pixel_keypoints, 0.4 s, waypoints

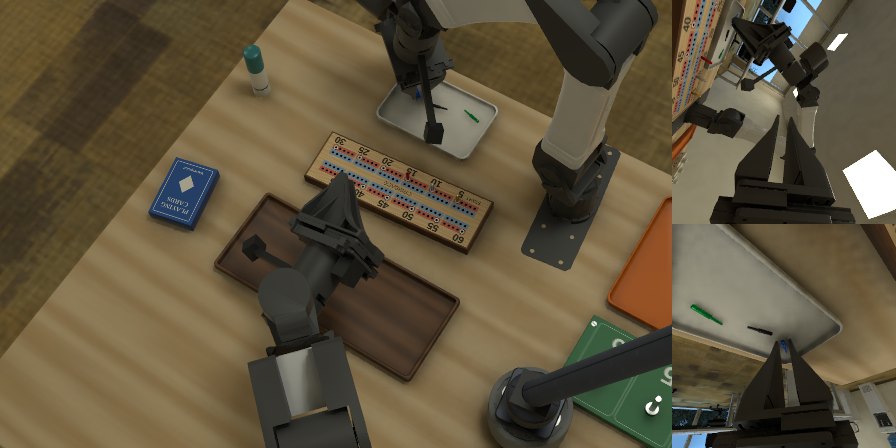R 118 -187 1488, -1 15 99, -95 29 -5, 13. L 8 -49 1280, 53 -82 23, -48 -51 -72, 13. Camera 2055, -9 -44 -89

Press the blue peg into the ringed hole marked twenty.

R589266500587300500574306500 L453560500
